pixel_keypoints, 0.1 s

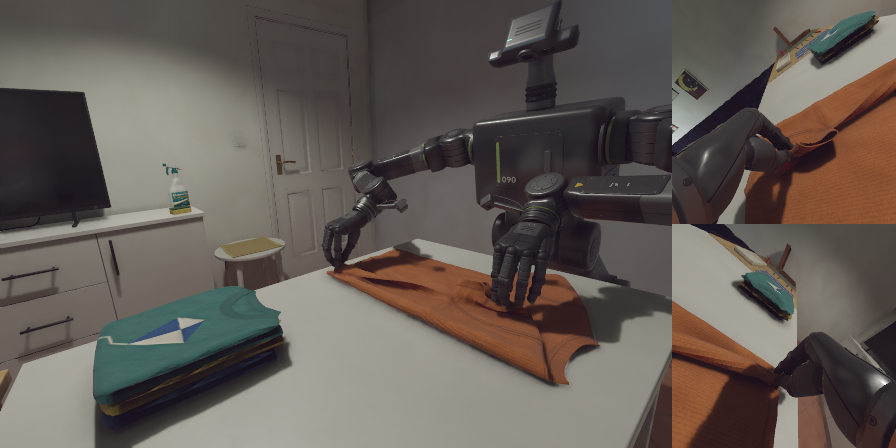R 5 95 747, -21 98 3, -78 -15 -60, 0, tips 14 40 125, 21 51 126, 4 50 125, -12 47 122, -28 49 109. L 283 122 516, -21 98 3, 70 13 70, 0, tips 13 -41 125, 22 -50 126, 6 -51 126, -12 -47 122, -28 -49 109. Base. Camera 293, -7 -97 -22

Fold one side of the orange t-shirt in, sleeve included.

R511486502504557501498556501t506540477i497477488m501489494r500500500l500501500 L679511507665612505661612505t508459476i497523488m499513493r500500500l500500500
